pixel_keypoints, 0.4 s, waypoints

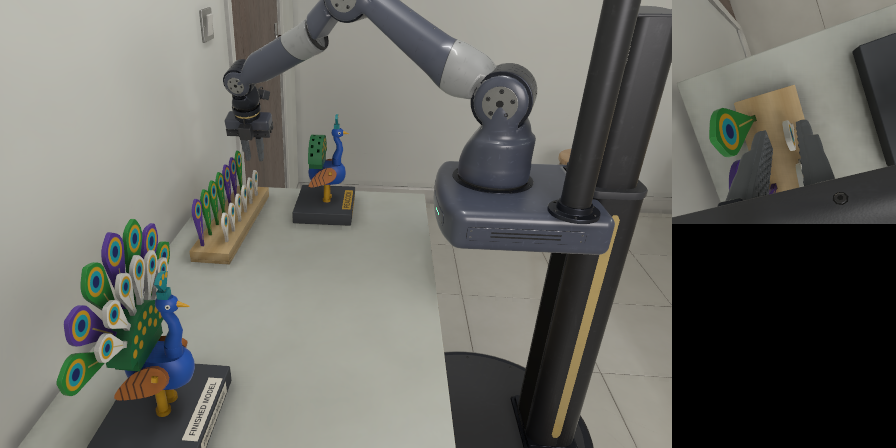R -216 -182 1415, 3 73 68, 99 6 -12, 24. Base. Camera 1392, 0 -89 -46

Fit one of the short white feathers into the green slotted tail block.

R411352500411410499424410500 B500500500
